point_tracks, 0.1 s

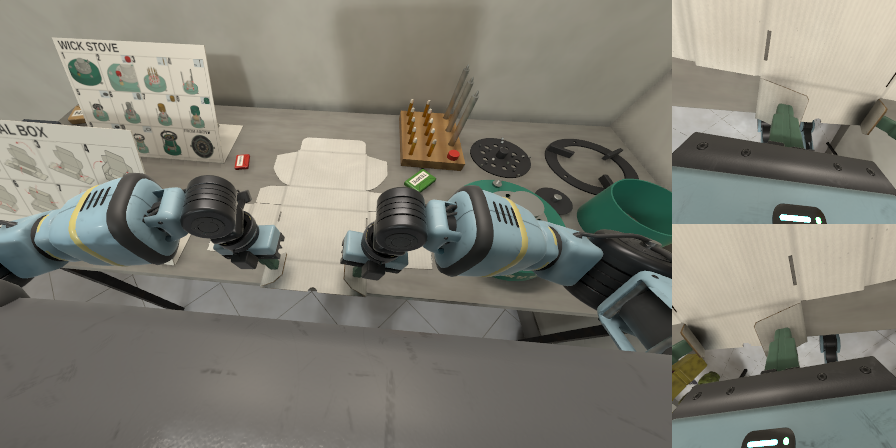R 48 101 509, -21 51 83, 97 19 13, 0. L -138 86 517, 22 53 82, 97 -4 -23, 0. Base. Head 5 58. Camera 534, 0 -53 -85
0: (377.3, 245.9, 0.409)
1: (352.8, 269.4, 0.508)
2: (361.8, 270.9, 0.510)
10: (242.3, 235.6, 0.419)
11: (275.9, 262.4, 0.515)
12: (267.6, 262.4, 0.520)
base: (0.000, 0.000, 0.000)
head: (0.084, 1.009)

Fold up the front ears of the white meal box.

0: (364.1, 249.0, 0.424)
1: (346.7, 271.8, 0.524)
2: (355.7, 273.1, 0.526)
10: (257.0, 241.2, 0.433)
11: (283.4, 266.3, 0.531)
12: (275.0, 266.0, 0.535)
base: (0.000, 0.000, -0.001)
